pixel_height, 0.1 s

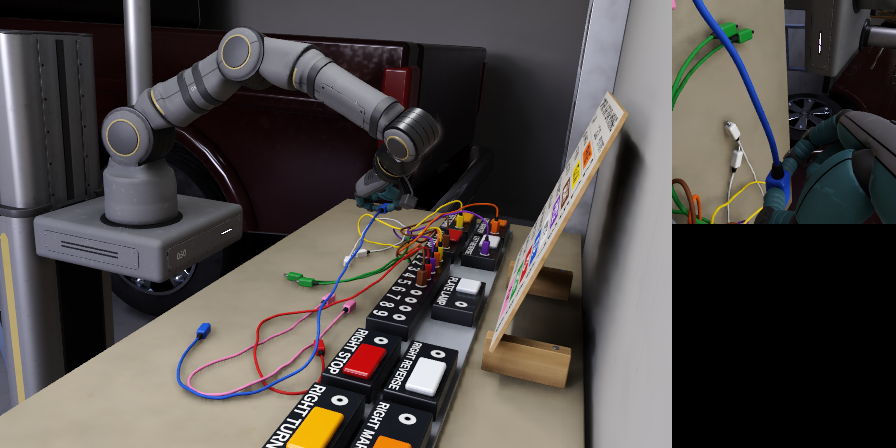R 104 284 1028, 43 69 58, -88 17 45, 4, tips 15 27 91, 16 49 92, 5 38 52. Base. Camera 432, 2 29 96, 100 -6 0

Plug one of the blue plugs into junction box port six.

R384208149500502501496t501508496i501491495m500500500
